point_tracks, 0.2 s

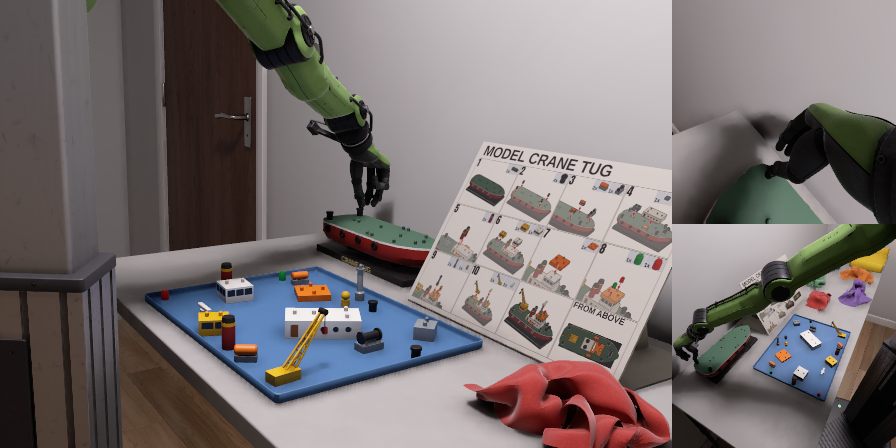R 65 -50 1595, -2 97 24, 61 -18 77, 15, tips 15 33 124, 23 63 125, 6 63 125, -10 41 66. Base. Camera 397, 2 -98 -22
0: (366.9, 144.4, 1.566)
1: (360.3, 201.1, 1.582)
2: (369.6, 198.5, 1.609)
3: (0.015, 0.033, 0.124)
4: (0.023, 0.063, 0.125)
5: (0.006, 0.063, 0.125)
6: (-0.010, 0.041, 0.066)
base: (0.000, 0.000, 0.000)

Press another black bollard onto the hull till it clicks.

0: (365.8, 148.7, 1.563)
1: (357.4, 205.8, 1.574)
2: (369.7, 202.7, 1.609)
3: (0.012, 0.023, 0.126)
